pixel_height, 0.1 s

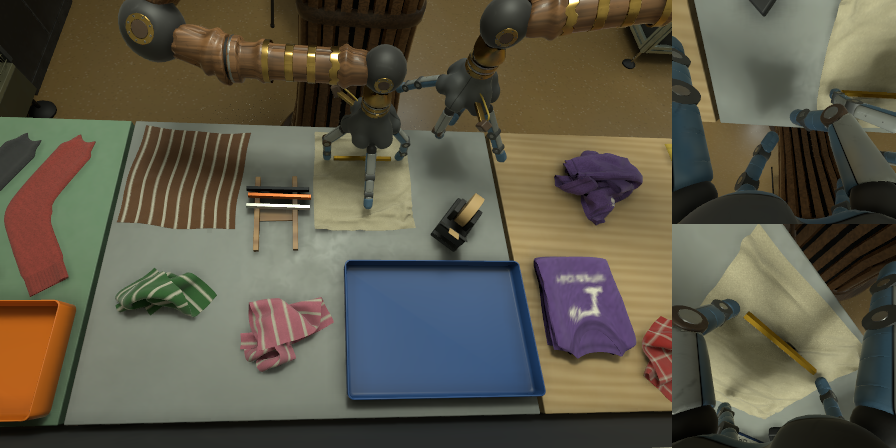R 124 775 504, 1 100 0, 100 -1 3, 163, tips 0 -91 179, 143 0 160, 0 91 179, -146 0 157. L 316 695 543, 0 100 0, -64 0 -77, 32, tips 0 26 179, 146 0 157, 0 -26 179, -146 0 157. Base. Camera 800, 6 93 37, 100 -7 0

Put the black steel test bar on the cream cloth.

R363151040500500500499t500500499i504500496m500500500r499500499 L445125105500500500501t500500500i500500500m500500500r500500500 B500500500
